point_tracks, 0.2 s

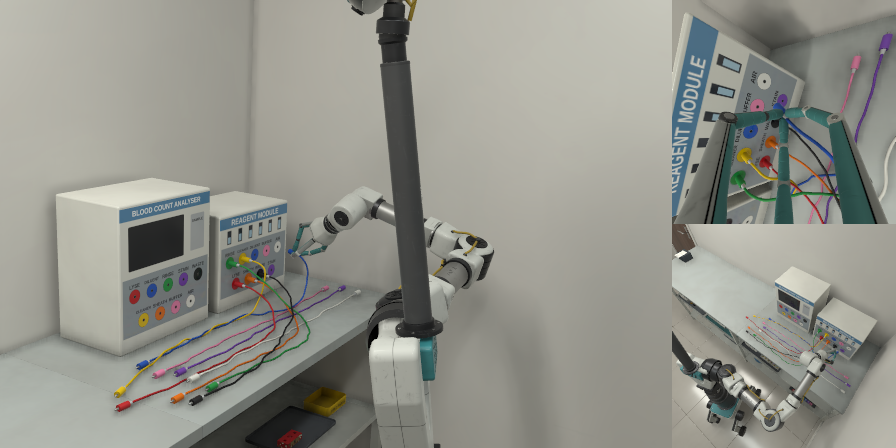R -121 85 2206, -53 40 74, 32 91 -26, 4, tips 0 -8 199, 8 4 199, -8 4 200. Base. Camera 1660, 6 -97 -23
0: (315.6, 235.4, 2.117)
1: (294.1, 247.1, 2.210)
2: (296.6, 254.5, 2.203)
3: (0.000, -0.008, 0.199)
4: (0.008, 0.004, 0.199)
5: (-0.008, 0.004, 0.200)
base: (0.000, 0.000, 0.000)

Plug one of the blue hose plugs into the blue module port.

0: (314.5, 233.9, 2.103)
1: (287.3, 247.3, 2.179)
2: (290.0, 253.3, 2.175)
3: (0.000, 0.002, 0.195)
4: (-0.006, -0.004, 0.193)
5: (0.007, -0.004, 0.193)
